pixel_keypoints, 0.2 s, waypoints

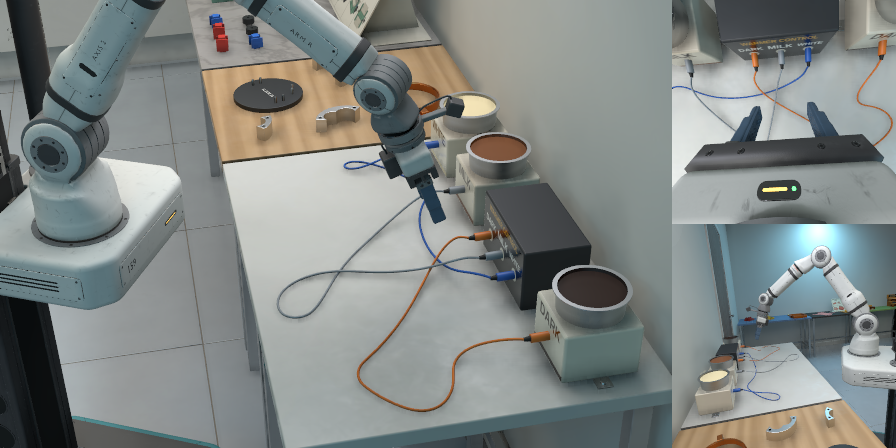R 148 -34 1748, 36 75 55, 19 52 -83, 66. Base. Camera 1074, -3 -84 -54

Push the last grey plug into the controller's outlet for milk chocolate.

done
